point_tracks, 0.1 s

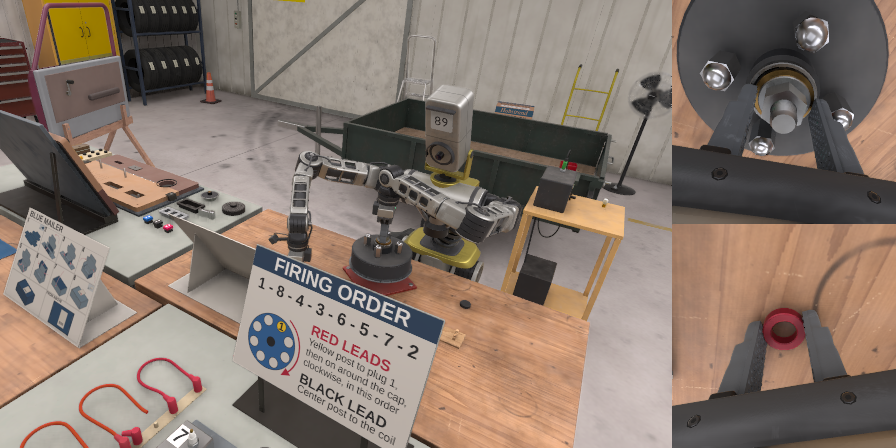R -131 181 1449, -6 88 47, 7 -47 88, 31. L 157 38 1411, -5 88 47, -24 45 -86, 44. Base. Camera 865, 6 -88 -47
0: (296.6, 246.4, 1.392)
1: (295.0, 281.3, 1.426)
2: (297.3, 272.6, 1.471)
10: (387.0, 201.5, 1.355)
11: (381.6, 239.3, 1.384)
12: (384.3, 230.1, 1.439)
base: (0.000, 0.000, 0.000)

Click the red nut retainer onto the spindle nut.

0: (296.6, 245.9, 1.391)
1: (295.7, 278.1, 1.439)
2: (296.6, 274.7, 1.457)
10: (387.1, 201.0, 1.354)
11: (381.7, 238.8, 1.383)
12: (384.4, 229.6, 1.438)
